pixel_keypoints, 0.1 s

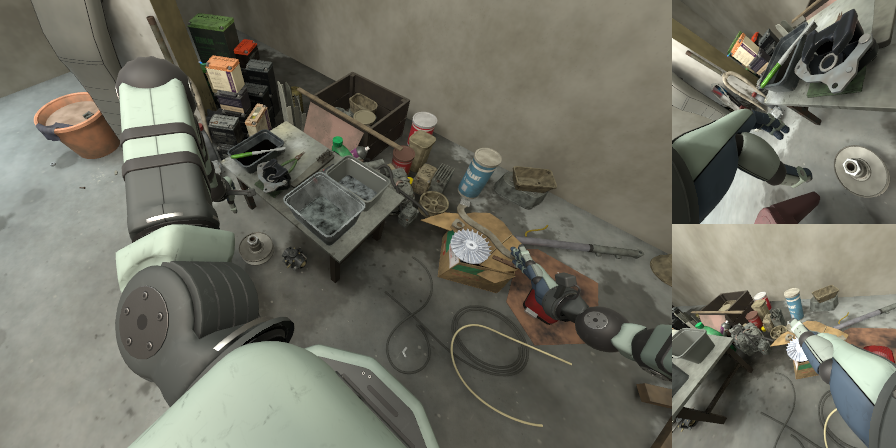R 359 101 649, -76 -9 65, 61 -44 65, 24, tips 47 87 63, 22 118 85, 4 129 85, -15 122 82. L -306 -69 869, 0 55 84, 30 80 -52, 56, tips 13 -5 105, 20 -73 106, 5 -73 105, -9 -34 55. Head 43 56. Camera 989, 0 -56 -83

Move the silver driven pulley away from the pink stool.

R722589524653580518659562524t500500500i500503496m500500500r500500500 L386429519400486514398454519t500500500i500500500m500500500r500499500
